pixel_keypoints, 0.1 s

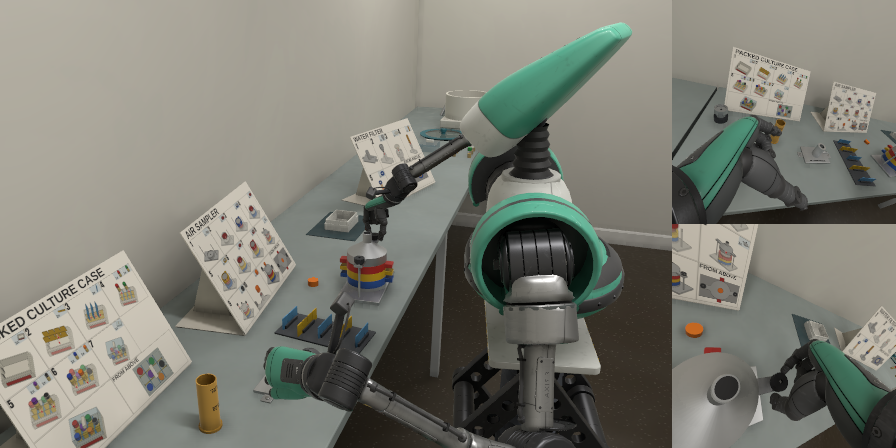R 115 29 1843, 2 93 38, -58 -30 76, 19, tips 15 23 124, 16 71 125, 6 43 66, -10 41 59, -22 41 53. L -57 227 1031, 16 23 96, 98 7 -18, 68, tips 15 9 124, 15 -103 125, 6 -44 74, -10 -40 66, -21 -39 60. Base. Camera 828, -1 -93 -36

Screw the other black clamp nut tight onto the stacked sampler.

R538456500544515501531510498t500497500i500502500m500500506r500501504l501498503 L447702500488709501440701500t500500500i500500500m500500500r500500500l500500500 B500500500
